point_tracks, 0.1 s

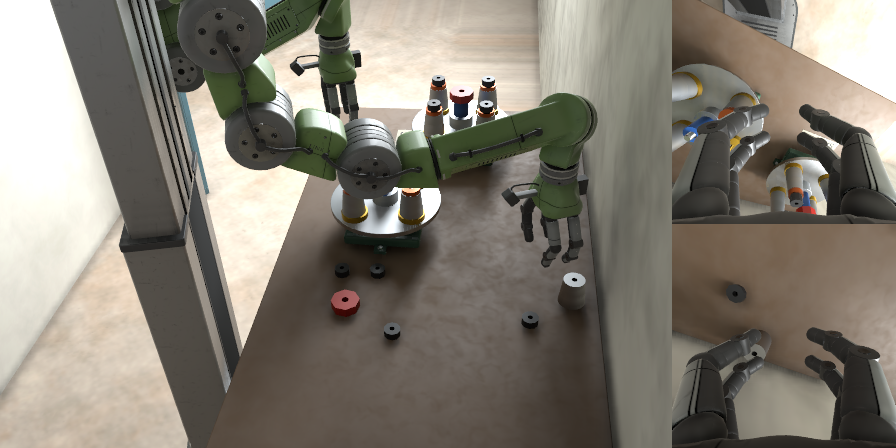R 366 37 1284, 7 77 63, -23 -60 76, 50, tips 19 -33 146, 18 33 146, -18 33 146, -18 -33 146. L 10 -223 1525, 8 77 63, -20 -60 77, 33, tips 19 24 146, 18 -25 146, -18 -25 147, -18 24 146. Base. Camera 960, -8 -78 -63
0: (554.9, 188.8, 1.209)
1: (556.0, 257.5, 1.257)
2: (537.9, 232.1, 1.311)
3: (0.019, -0.033, 0.146)
4: (0.018, 0.033, 0.146)
5: (-0.018, 0.033, 0.146)
6: (-0.018, -0.033, 0.146)
10: (335.1, 60.8, 1.450)
11: (337.3, 107.8, 1.546)
12: (342.7, 120.5, 1.505)
13: (0.019, 0.024, 0.146)
14: (0.018, -0.025, 0.146)
15: (-0.018, -0.025, 0.147)
16: (-0.018, 0.024, 0.146)
base: (0.000, 0.000, 0.000)

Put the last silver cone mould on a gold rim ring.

0: (575.3, 207.1, 1.191)
1: (575.2, 276.4, 1.239)
2: (559.2, 249.2, 1.293)
6: (-0.018, -0.034, 0.146)
10: (335.1, 60.8, 1.450)
11: (337.3, 107.9, 1.546)
12: (342.6, 120.5, 1.505)
15: (-0.018, -0.024, 0.147)
16: (-0.018, 0.025, 0.146)
